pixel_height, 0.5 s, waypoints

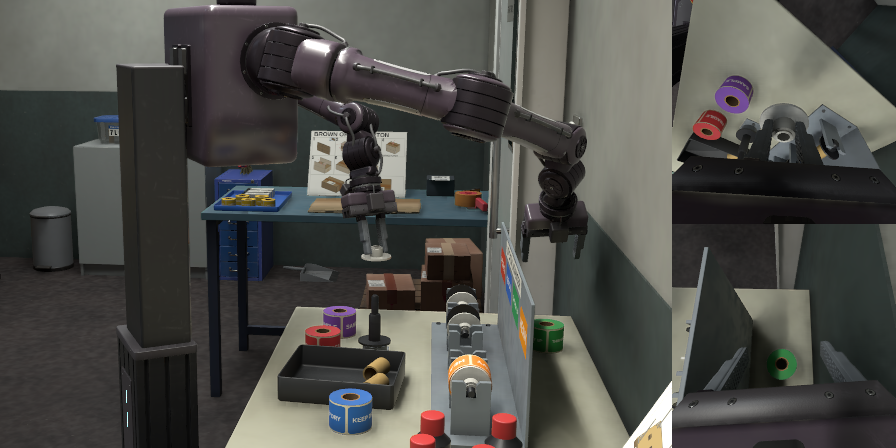R 424 421 1746, 8 83 56, 100 -7 -3, 90. L 87 451 1910, 15 94 -31, 91 -1 41, 27. Base. Camera 614, 0 20 98, 100 0 0

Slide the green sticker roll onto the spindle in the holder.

R546329037500500508500 L375247163500500500473 B500500500
